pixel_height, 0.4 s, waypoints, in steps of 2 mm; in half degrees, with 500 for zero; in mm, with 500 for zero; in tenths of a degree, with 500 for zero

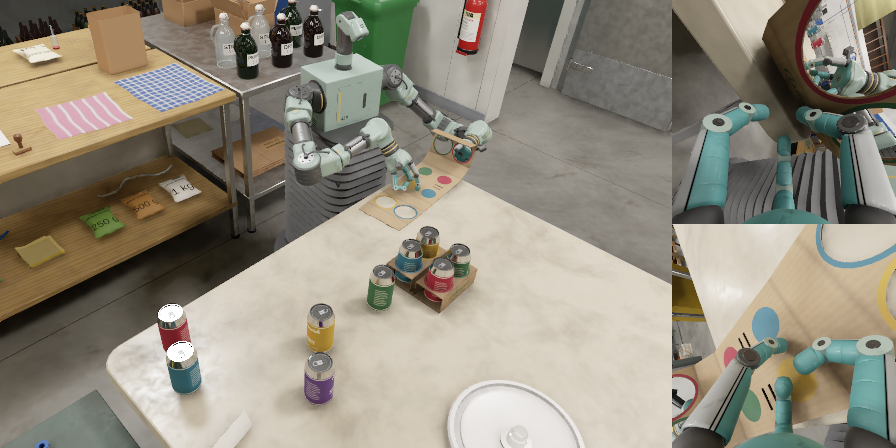R 331 1077 1563, 60 73 -31, -66 68 33, 12, tips 0 -3 147, 16 10 108, -17 9 108. L 472 1089 1723, -62 23 -75, -15 -97 -18, 38, tips 0 24 145, 25 -14 147, -25 -14 146. Base. Camera 2012, 3 63 78, 100 -5 0

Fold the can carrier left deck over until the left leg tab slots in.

R414190459502500504502t500509497i500500500m500500500 L448159478502500499506t500509502i500500500m500500500 B500500500
